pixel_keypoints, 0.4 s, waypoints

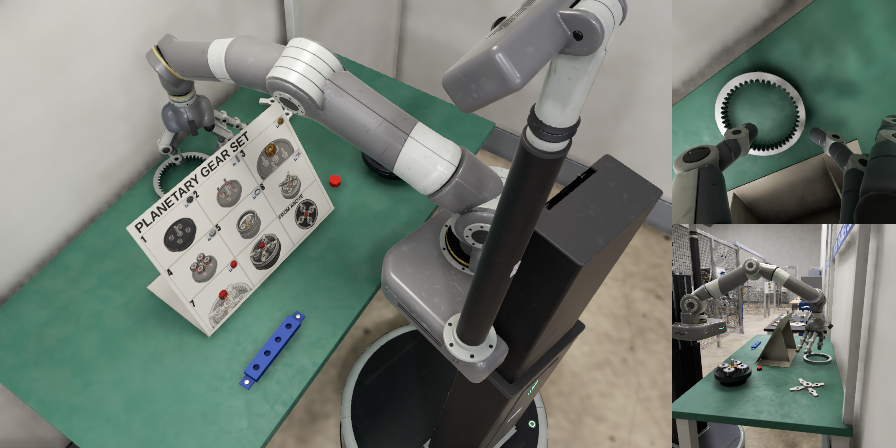R -325 -170 1488, 1 58 82, 93 -31 20, 70, tips 0 -48 176, 30 123 158, 0 45 178, -30 116 164. Base. Camera 1199, -1 -58 -82

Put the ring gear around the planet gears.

R339358504328419503369402504t500500500i500501500m500500500r500505495
